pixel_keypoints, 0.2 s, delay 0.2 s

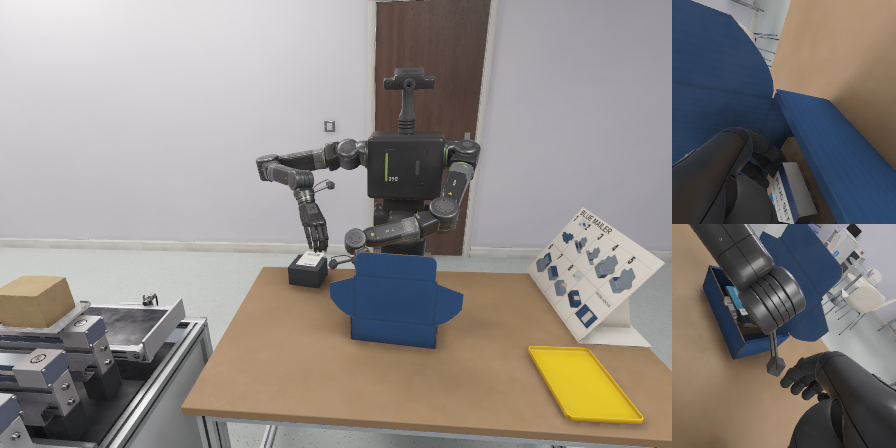R -59 64 1249, 3 93 37, 40 33 -85, 71, tips 15 4 124, 21 90 125, 4 90 125, -12 91 122, -28 91 108. L 135 259 1124, 55 81 21, 20 -37 91, 54, tips 15 -11 124, 20 -79 126, 4 -80 126, -13 -73 121, -28 -75 109. Base. Camera 727, -3 -93 -37

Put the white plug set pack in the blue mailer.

R482476452484518460489537444t500499500i500501500m500501500r500501500l500502499 L522576496544610500542633493t500501500i500499500m500499500r500498500l500498500 B500500500
